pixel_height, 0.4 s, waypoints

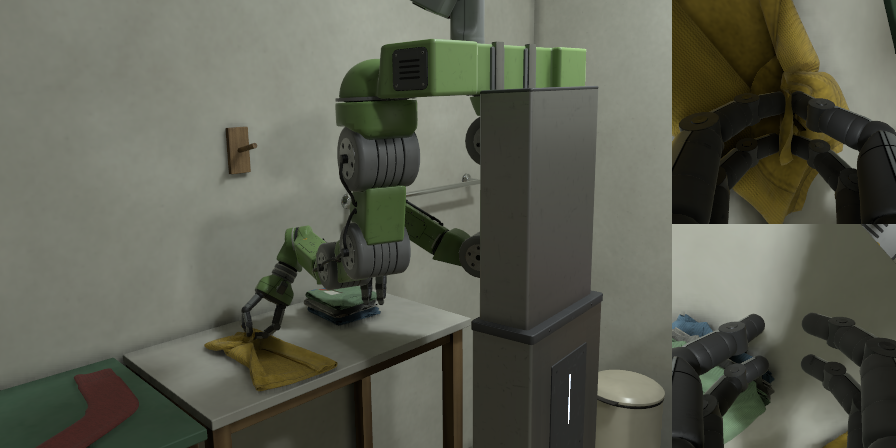R 77 490 1504, 0 100 0, -18 0 -98, 27, tips 18 -21 146, 18 21 146, -18 21 147, -18 -21 147. L -222 543 1416, -47 79 -40, -84 -54 -6, 0, tips 18 10 144, 18 -5 142, -18 -8 143, -18 8 144. Base. Camera 579, -1 20 98, 100 4 0

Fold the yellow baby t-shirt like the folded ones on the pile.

R374296089500500500499t500500500i500500500m500500500r500499500 L252335031497497508500t500480489i500526484m500530481r500470481
